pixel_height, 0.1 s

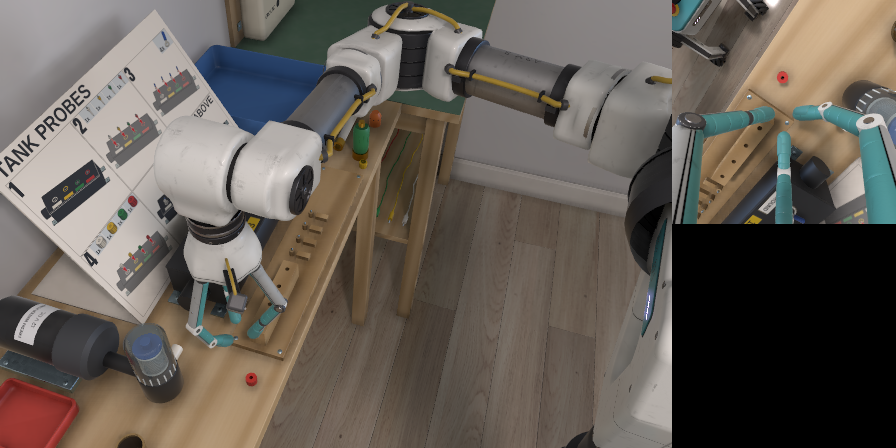R -120 660 422, 0 100 1, -98 0 20, 23, tips 0 -18 199, 16 9 199, -16 9 199. Base. Camera 741, 1 73 68, 100 -1 0

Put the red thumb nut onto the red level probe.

R245352075500471500500t500500500i500500500m500501500 B500500500
